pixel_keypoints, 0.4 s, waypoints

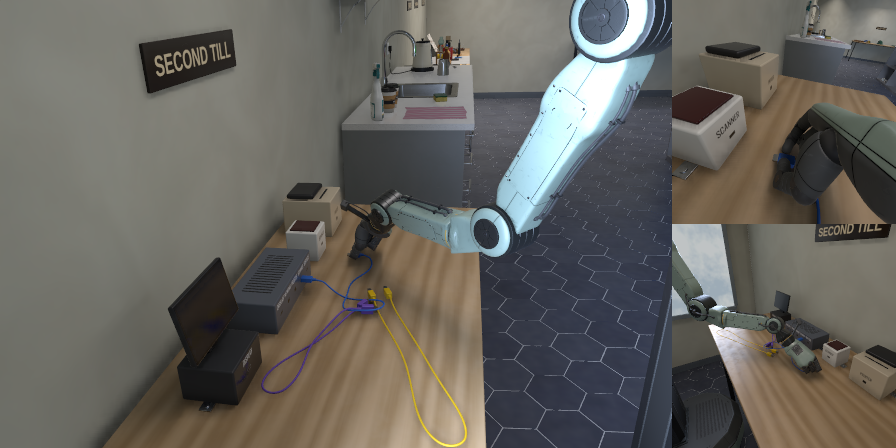R 49 83 1509, -41 78 47, 27 -39 88, 2, tips 21 41 130, 24 71 132, 8 54 75, -14 52 66. Base. Camera 668, -5 -92 -38

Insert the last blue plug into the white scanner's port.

R535494500515548498518541503t500499500i500501500m500500499r500500499
